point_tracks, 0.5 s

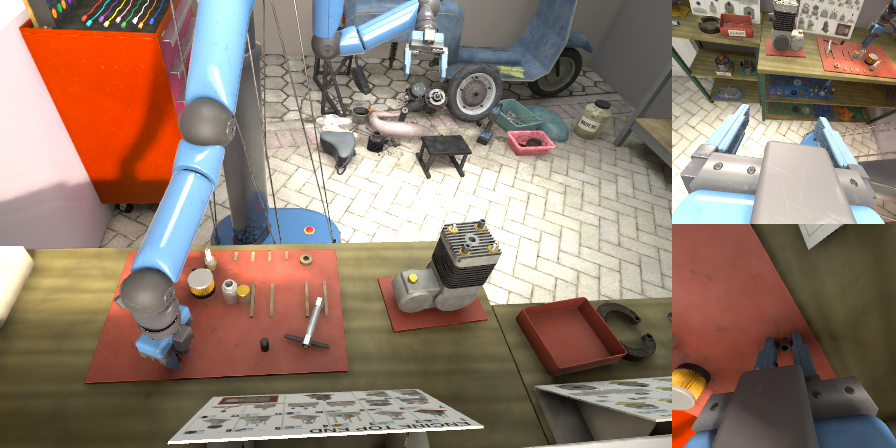R -315 260 793, -8 69 72, -29 68 -68, 25. L 257 -434 1163, -8 98 -18, -100 -8 -3, 94. Base. Camera 803, 8 -68 -72
0: (161.7, 323.6, 0.706)
1: (181.7, 344.3, 0.808)
2: (169.1, 364.8, 0.778)
10: (425.0, 36.4, 1.185)
11: (404.0, 71.5, 1.161)
12: (443.0, 75.3, 1.165)
base: (0.000, 0.000, 0.000)

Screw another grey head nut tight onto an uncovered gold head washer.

0: (161.7, 323.6, 0.706)
1: (178.4, 349.8, 0.799)
2: (172.7, 358.9, 0.786)
10: (425.0, 36.4, 1.185)
11: (404.1, 71.5, 1.161)
12: (443.0, 75.3, 1.165)
